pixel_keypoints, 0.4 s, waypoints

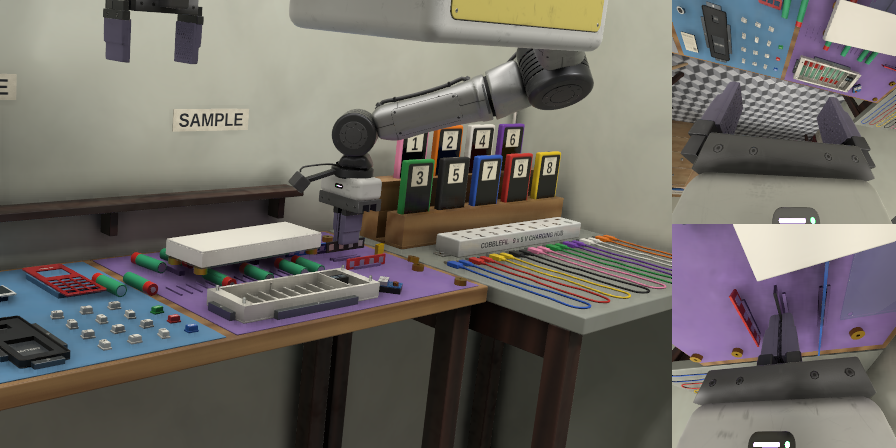R 17 20 1567, -9 97 23, -68 -22 70, 2. L -230 -216 1184, -9 97 22, 68 -10 73, 94. Base. Camera 405, 9 -97 -22

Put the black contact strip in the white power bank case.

R515412401512530403504527402 L322117500 B500500500
